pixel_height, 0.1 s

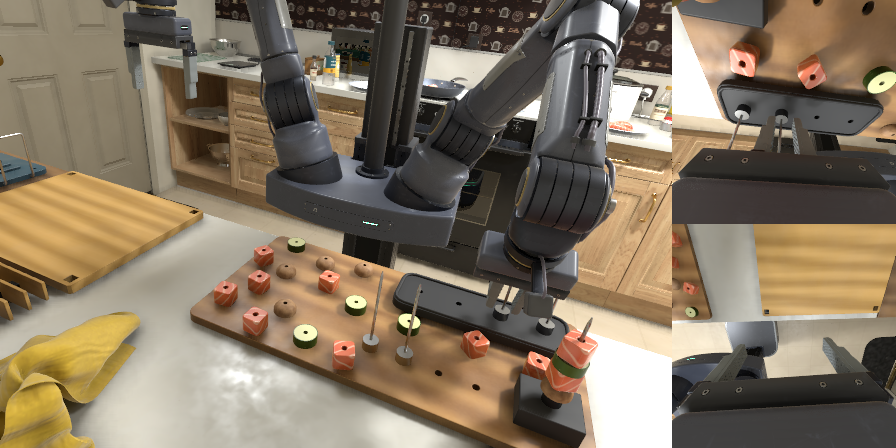R -310 159 800, 0 100 0, -94 0 34, 110. L 277 351 472, 14 91 39, -94 0 35, 24. Base. Camera 421, 4 46 88, 100 -9 0

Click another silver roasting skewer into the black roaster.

R163086262 L491306082500500500500
